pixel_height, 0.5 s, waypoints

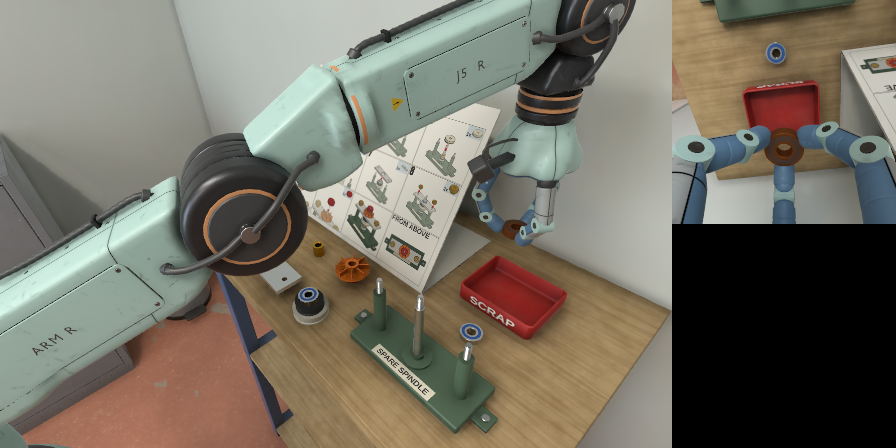R 206 325 407, -1 100 0, -3 0 100, 25, tips 0 -21 145, 18 10 145, -17 10 145. Base. Camera 486, -5 59 80, 100 9 0

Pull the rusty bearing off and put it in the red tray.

R512272068500488500485t500520490i477485485m521485487 B500500500
